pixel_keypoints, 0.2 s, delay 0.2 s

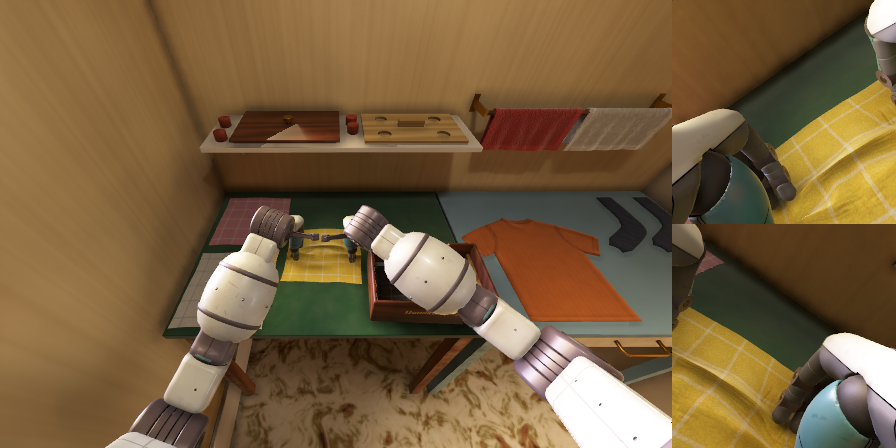R 50 79 850, 0 69 72, 0 -72 69, 39, tips 21 18 153, 29 77 155, 6 77 154. L -129 78 850, -1 70 72, -1 72 -70, 30, tips 21 -26 154, 30 -76 155, 6 -77 155. Base. Head 0 46. Camera 683, 0 -70 -72

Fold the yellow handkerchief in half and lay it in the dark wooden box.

R516498505514544508514527500t500502500i500490499m500492500 L456496504460540513461529496t500488499i500510500m500508500 B500500500
